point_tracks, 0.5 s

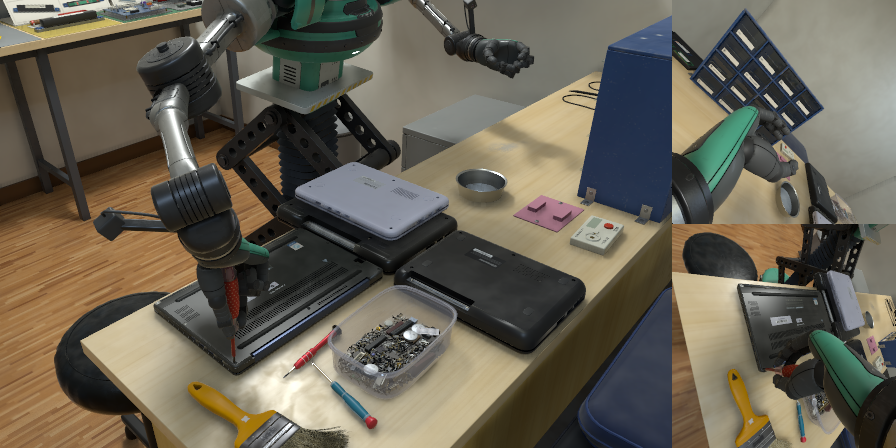R -132 125 766, 10 94 31, 6 -32 94, 10, tips 16 33 124, 24 59 125, 6 57 125, -10 44 56, -22 42 50. L 373 -357 1317, -19 52 -83, -98 -5 20, 42, tips 15 -18 124, 23 -75 126, 6 -75 125, -10 -40 66, -21 -39 60. Base. Camera 584, -2 -86 -51
0: (215.1, 232.4, 0.729)
1: (228.2, 326.9, 0.752)
2: (233.5, 315.7, 0.780)
3: (0.016, 0.033, 0.124)
4: (0.024, 0.059, 0.125)
5: (0.006, 0.057, 0.125)
6: (-0.010, 0.044, 0.056)
7: (-0.022, 0.042, 0.050)
10: (504.1, 43.9, 1.417)
11: (491.6, 59.2, 1.323)
12: (520.9, 59.2, 1.311)
13: (0.015, -0.018, 0.124)
14: (0.023, -0.075, 0.126)
15: (0.006, -0.075, 0.125)
16: (-0.010, -0.040, 0.066)
17: (-0.021, -0.039, 0.060)
base: (0.000, 0.000, 0.000)

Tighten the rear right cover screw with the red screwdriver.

0: (207.6, 227.4, 0.722)
1: (229.9, 318.9, 0.753)
2: (229.2, 311.6, 0.772)
3: (0.018, 0.051, 0.118)
4: (0.022, 0.051, 0.122)
5: (0.006, 0.051, 0.122)
7: (-0.021, 0.042, 0.050)
10: (504.2, 43.9, 1.416)
11: (491.7, 59.2, 1.323)
12: (521.1, 59.3, 1.311)
13: (0.015, -0.018, 0.125)
16: (-0.010, -0.041, 0.066)
